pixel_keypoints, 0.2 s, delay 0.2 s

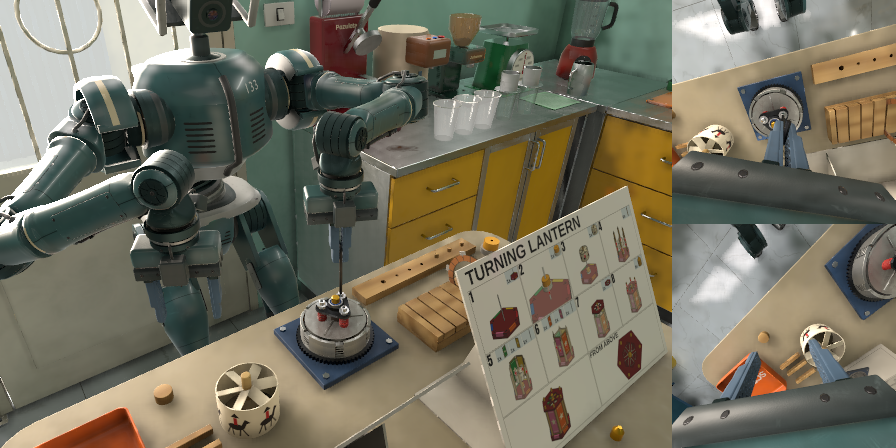R -213 125 729, 0 86 51, 99 -6 10, 68. L 6 49 839, 0 86 51, 99 -8 14, 5. Base. Camera 1456, 1 -86 -51

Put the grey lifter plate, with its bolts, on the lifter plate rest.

R340523500 L503448500508543501497545500 B500500500
